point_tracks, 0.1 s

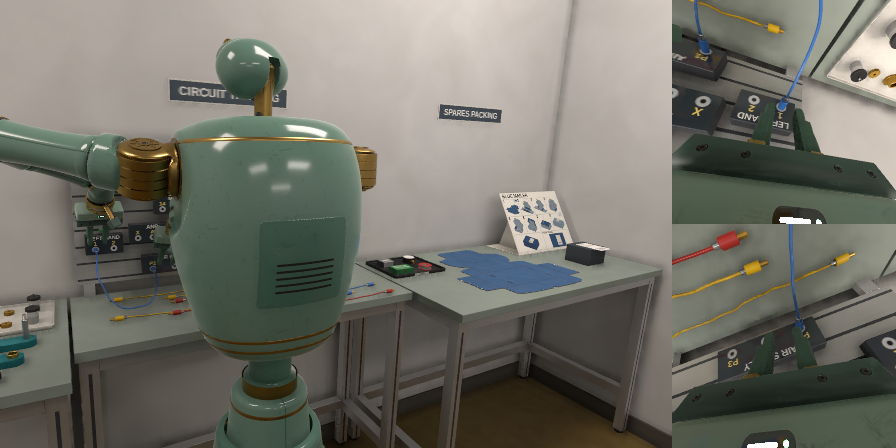R -515 111 1395, -44 71 55, -84 -11 -53, 26. L -670 44 1290, -35 74 57, -80 8 -60, 26. Base. Camera 523, 5 -98 -20
0: (175.3, 231.7, 1.330)
1: (173.0, 260.0, 1.407)
2: (157.5, 258.9, 1.383)
10: (98.7, 205.9, 1.221)
11: (87.1, 239.3, 1.276)
12: (105.2, 237.7, 1.303)
base: (0.000, 0.000, 0.000)

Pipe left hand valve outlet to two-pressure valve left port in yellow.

0: (187.8, 226.4, 1.343)
1: (185.5, 255.0, 1.420)
2: (170.3, 253.7, 1.397)
10: (105.2, 198.7, 1.225)
11: (89.4, 233.0, 1.270)
12: (106.7, 231.2, 1.303)
